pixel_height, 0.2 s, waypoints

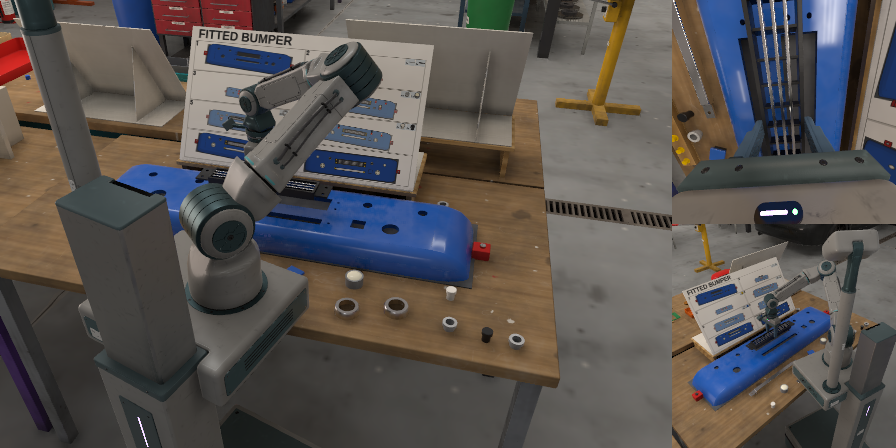R -192 748 1280, -1 100 1, 25 0 97, 56. Base. Camera 890, 0 57 82, 100 0 0

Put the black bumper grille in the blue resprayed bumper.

R271180124498503500490 B501500500
